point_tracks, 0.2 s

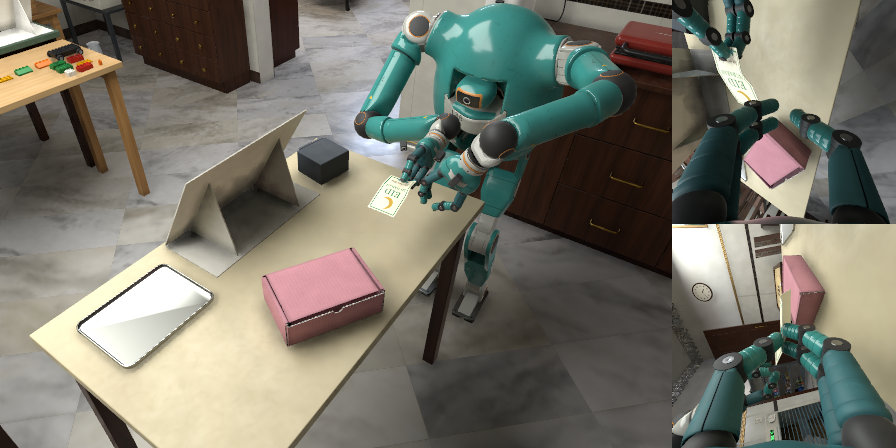R 175 -111 1273, -56 67 -48, 13 65 75, 0, tips 0 -8 146, 12 5 146, -12 4 147. L 223 -54 1167, -40 47 79, 70 71 -7, 11, tips 0 15 146, 12 -14 147, -12 -13 147. Base. Camera 897, 1 -77 -64
0: (426.6, 150.5, 1.331)
1: (404.0, 176.2, 1.266)
2: (404.2, 181.8, 1.281)
3: (0.000, -0.008, 0.146)
4: (0.012, 0.005, 0.146)
5: (-0.012, 0.004, 0.147)
10: (462.3, 171.2, 1.072)
11: (436.1, 204.6, 1.166)
12: (426.5, 195.1, 1.168)
13: (0.000, 0.015, 0.146)
14: (0.012, -0.014, 0.147)
15: (-0.012, -0.013, 0.147)
base: (0.000, 0.000, 0.000)

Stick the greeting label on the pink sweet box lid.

0: (427.3, 150.4, 1.331)
1: (404.6, 176.0, 1.265)
2: (404.8, 181.7, 1.280)
3: (0.000, -0.001, 0.143)
4: (0.012, 0.000, 0.144)
5: (-0.012, -0.003, 0.144)
10: (463.2, 171.1, 1.072)
11: (436.9, 204.6, 1.165)
12: (427.2, 194.9, 1.168)
base: (-0.010, 0.014, -0.002)
